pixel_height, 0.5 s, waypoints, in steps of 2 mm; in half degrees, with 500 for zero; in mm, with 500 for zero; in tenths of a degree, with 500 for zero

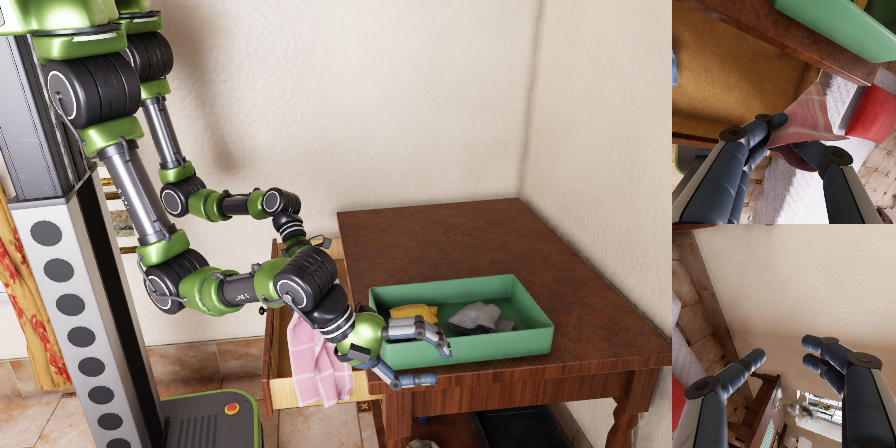R 120 530 598, 94 32 -13, 33 -94 7, 40, tips 0 -29 145, 12 28 147, -12 28 146. L -99 685 1024, 18 96 -20, 31 -25 -92, 0, tips 0 1 143, 12 -4 147, -12 -4 148. Base. Camera 1542, -2 43 90, 100 5 0

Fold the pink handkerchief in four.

R433361506500500501500t500500500i500500500m500500500 L309294418496512499500t500475483i500526484m500528483
